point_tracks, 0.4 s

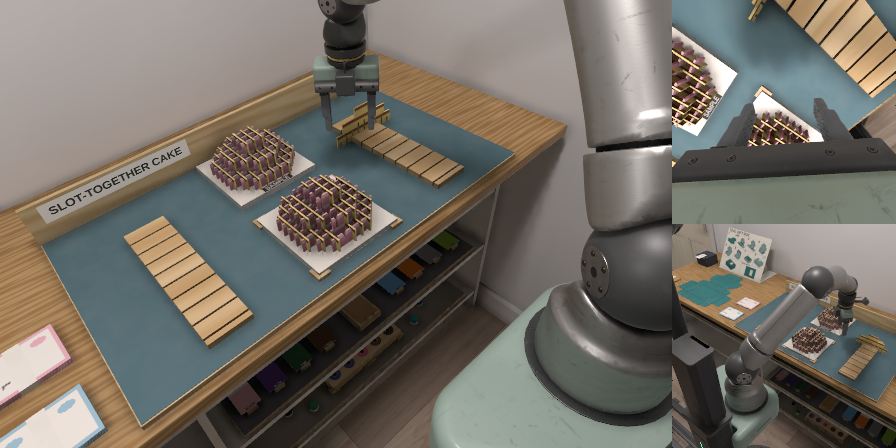R 26 -191 870, 7 72 69, 99 0 -11, 68. Base. Camera 600, -8 -72 -69
0: (345.1, 59.5, 0.787)
1: (325.6, 121.7, 0.875)
2: (372.5, 120.8, 0.865)
base: (0.000, 0.000, 0.000)

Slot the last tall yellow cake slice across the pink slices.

0: (356.0, 42.6, 0.871)
1: (339.5, 106.3, 0.942)
2: (377.4, 94.4, 0.965)
